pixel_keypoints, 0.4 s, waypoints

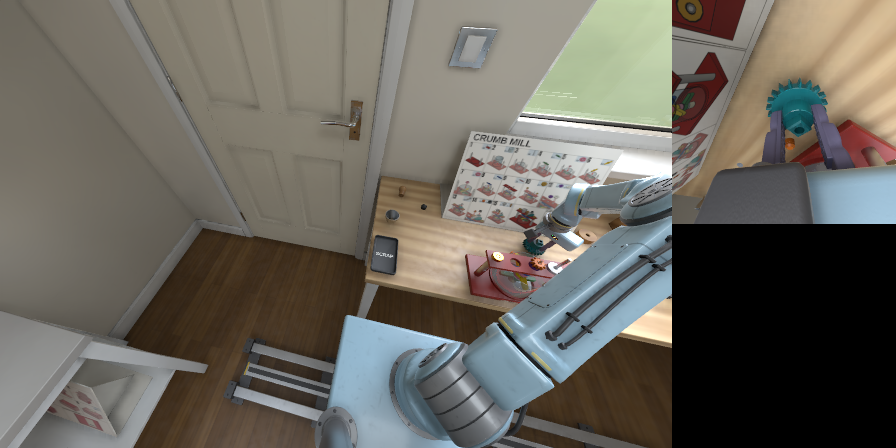R 652 54 738, 0 59 80, 54 68 -50, 28. Base. Camera 660, 0 -60 -80

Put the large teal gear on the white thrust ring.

R775462233726506263734512280
